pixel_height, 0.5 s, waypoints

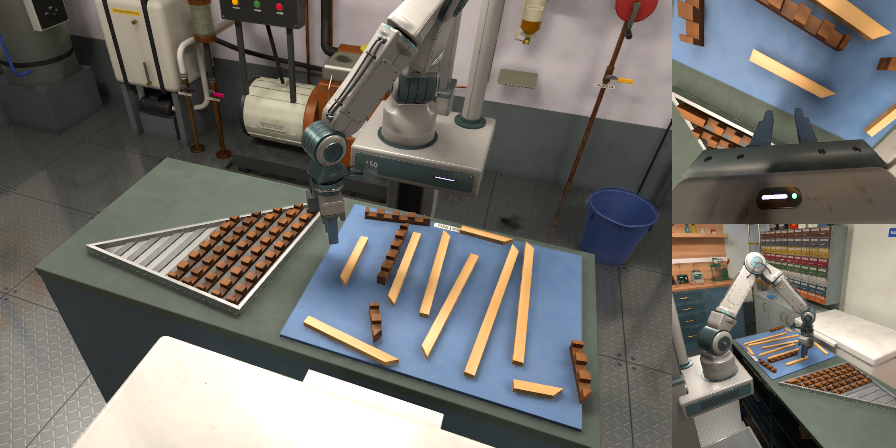R -6 707 835, 6 100 1, 19 0 -98, 30. Base. Camera 791, 0 63 77, 100 0 0

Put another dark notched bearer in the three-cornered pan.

R370235083498428504500 B500500500
